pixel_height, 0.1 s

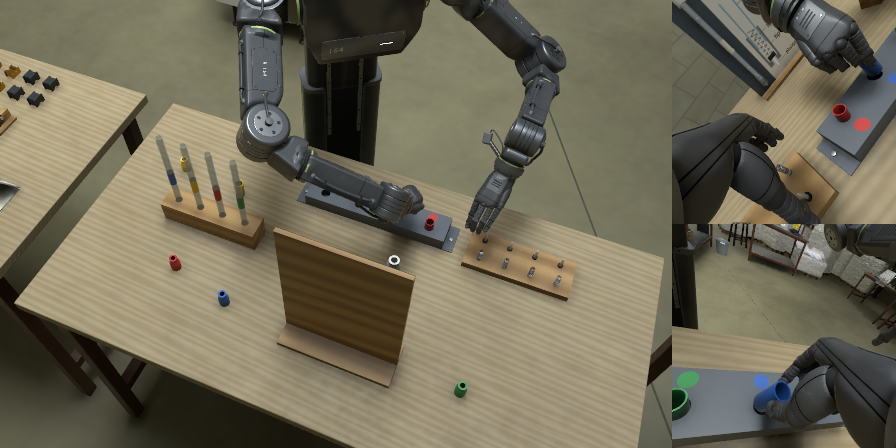R 146 1206 898, -19 95 24, 79 1 61, 9, tips 12 24 104, 13 52 105, 5 38 53, -8 36 47, -18 35 43. L 332 1175 859, 0 100 0, 61 0 79, 81, tips 13 10 103, 18 -89 104, 3 -90 105, -11 -90 102, -24 -88 86. Base. Camera 1287, 0 82 57, 100 0 0

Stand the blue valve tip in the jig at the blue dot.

R397207076500500500491t501511497i502489496m500500500r500500500l501499501 B500500500
